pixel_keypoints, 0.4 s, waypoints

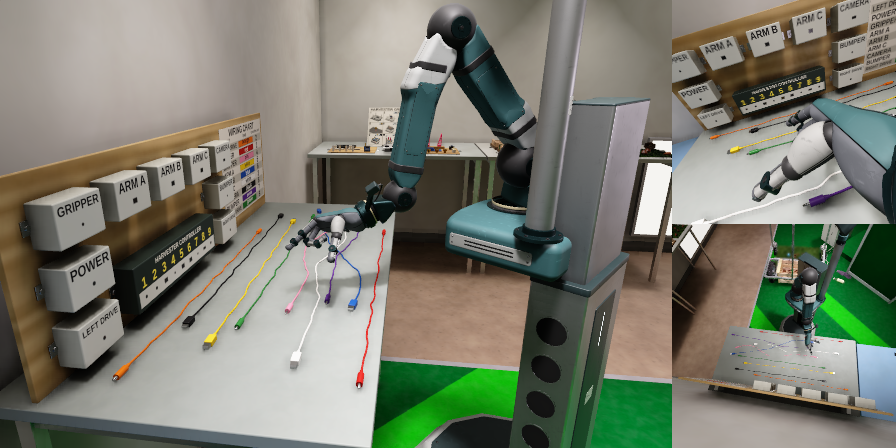R -56 59 985, -50 74 -45, -79 -18 58, 72, tips 15 -12 123, 16 105 124, 6 44 74. Base. Camera 491, -1 -95 -31

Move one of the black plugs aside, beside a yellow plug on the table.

R500480501488547503458534499t500500500i500500500m500500500 B569503555
